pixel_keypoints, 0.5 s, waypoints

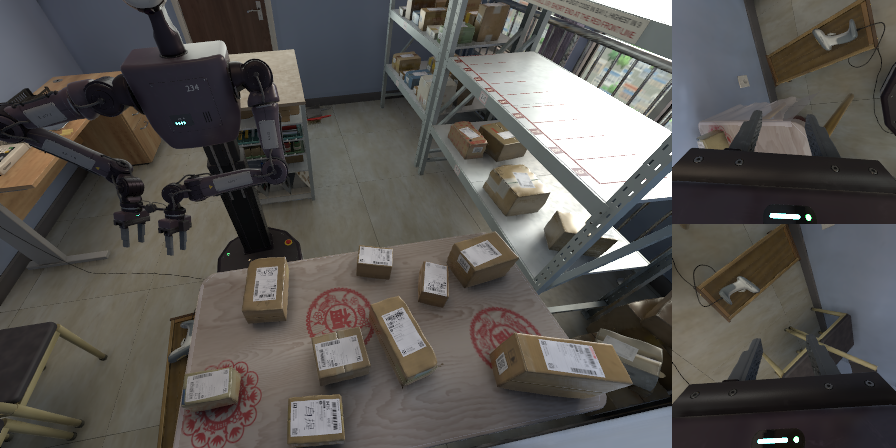R -765 66 1077, -12 96 24, -19 22 -96, 54. L -585 93 1046, -9 96 25, 19 -23 95, 53. Base. Camera 1681, -2 -66 -75

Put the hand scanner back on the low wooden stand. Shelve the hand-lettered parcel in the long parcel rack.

R286459450 L331469449 B501501501
